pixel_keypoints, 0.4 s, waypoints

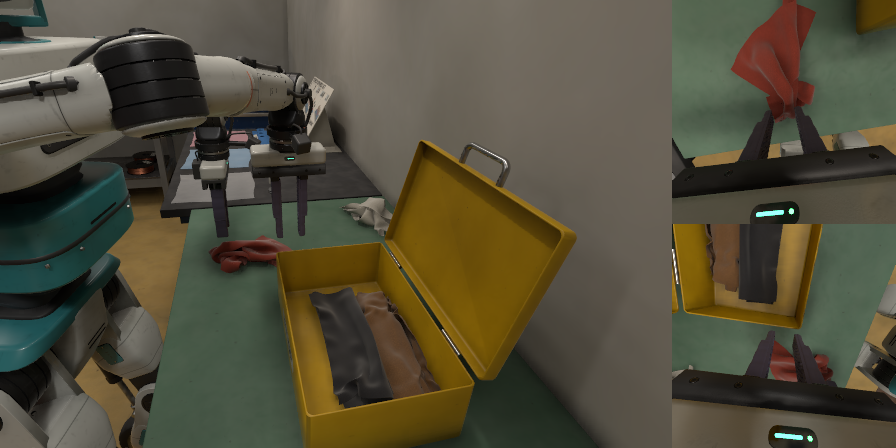R -90 10 763, -2 89 46, -97 9 -22, 31. L -259 6 888, -2 89 46, 19 46 -87, 38. Base. Camera 511, 3 -89 -46

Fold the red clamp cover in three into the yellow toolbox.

R451420499467504499440508500 L381430500 B500500523
